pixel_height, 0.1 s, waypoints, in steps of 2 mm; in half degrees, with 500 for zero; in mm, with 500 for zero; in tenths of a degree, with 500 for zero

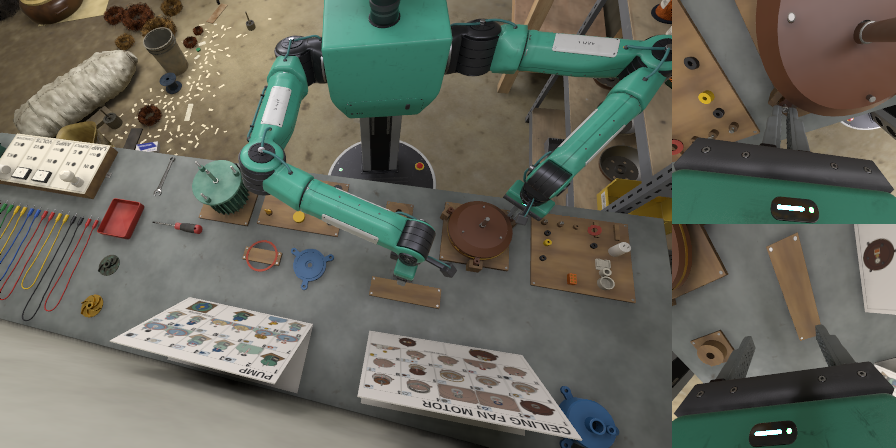R 89 876 230, 0 100 0, -38 0 -93, 80. L 426 955 400, 0 100 0, -71 0 70, 8. Base. Camera 1810, -11 92 38, 99 12 0

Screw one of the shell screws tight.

R406266467 L514214427500531500497 B500500500
